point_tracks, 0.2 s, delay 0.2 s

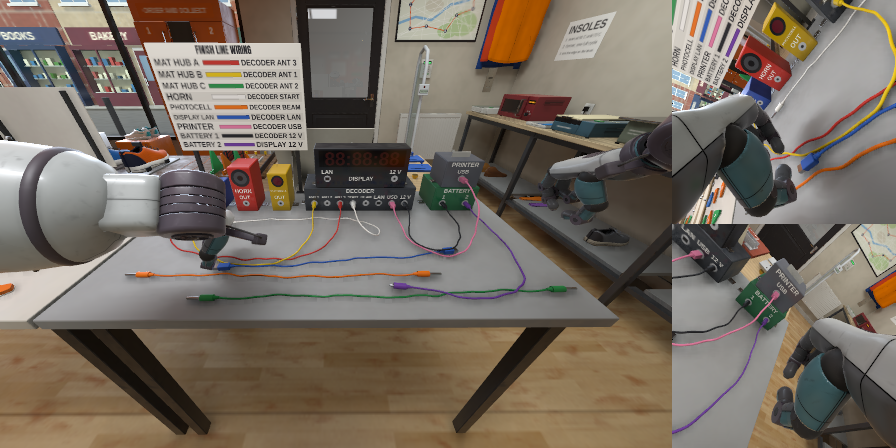R 500 -24 499, 26 75 61, 0 -63 78, 5, tips 24 40 133, 26 77 136, 9 54 93. L -290 72 526, -41 74 53, 17 64 -75, 8, tips 24 -38 133, 26 -78 135, 9 -55 93. Base. Head 0 33. Camera 398, 0 -84 -55
0: (581.4, 163.2, 0.427)
1: (564.1, 215.8, 0.489)
2: (555.2, 209.1, 0.509)
3: (0.024, 0.040, 0.133)
4: (0.026, 0.077, 0.136)
5: (0.009, 0.054, 0.093)
10: (218.4, 214.8, 0.463)
11: (209.9, 258.1, 0.516)
12: (212.9, 249.2, 0.537)
13: (0.024, -0.038, 0.133)
14: (0.026, -0.078, 0.135)
15: (0.009, -0.055, 0.093)
base: (0.000, 0.000, 0.000)
head: (0.000, 0.577)

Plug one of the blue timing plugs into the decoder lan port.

0: (581.1, 163.5, 0.428)
1: (563.8, 216.0, 0.490)
2: (555.0, 209.3, 0.510)
5: (0.009, 0.054, 0.092)
10: (234.3, 233.5, 0.486)
11: (221.5, 268.4, 0.545)
12: (224.1, 258.8, 0.565)
